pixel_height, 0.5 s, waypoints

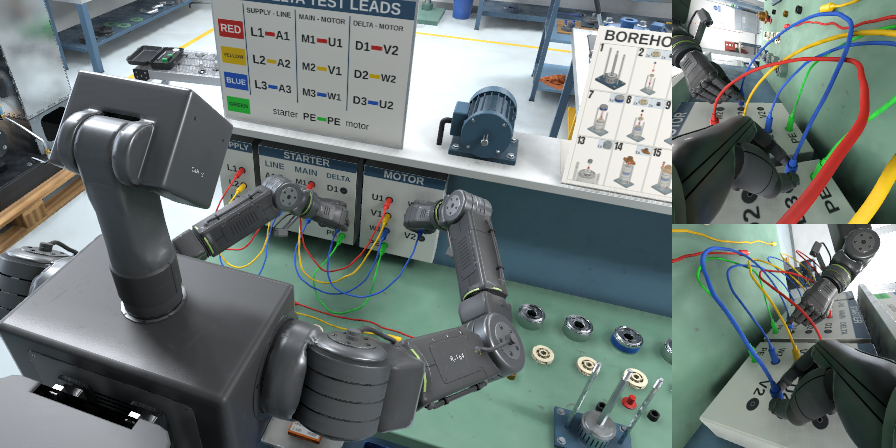R 204 724 925, 22 79 58, -94 0 35, 3, tips 11 28 104, 13 49 106, 6 38 56, -8 35 50, -18 34 45. L 20 768 987, 20 77 61, -95 0 31, 2, tips 12 -29 105, 13 -50 106, 6 -38 56, -8 -35 50, -18 -34 45. Base. Camera 889, 1 61 79, 100 -2 0

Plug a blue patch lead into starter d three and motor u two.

R420228165500500500497t500510497i501490497m500500498r500501498l500500499 L338226120503499499498t500489497i501509497m500500499r500499499l500500500 B500500500
